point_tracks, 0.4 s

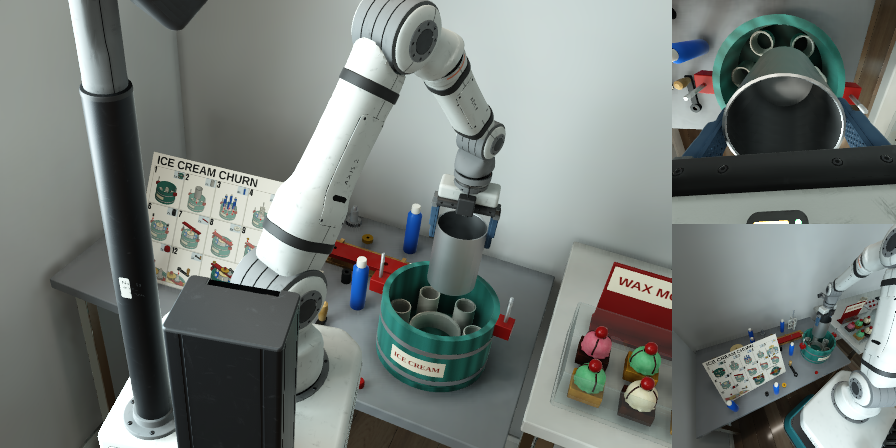R 246 22 1366, -6 80 59, 96 21 -19, 99. Base. Camera 1852, 6 -80 -59
0: (469.8, 183.5, 1.295)
1: (429.7, 227.9, 1.377)
2: (489.4, 240.7, 1.354)
base: (0.000, 0.000, 0.000)

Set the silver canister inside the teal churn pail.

0: (460.2, 190.6, 1.277)
1: (421.6, 235.5, 1.359)
2: (478.9, 248.1, 1.337)
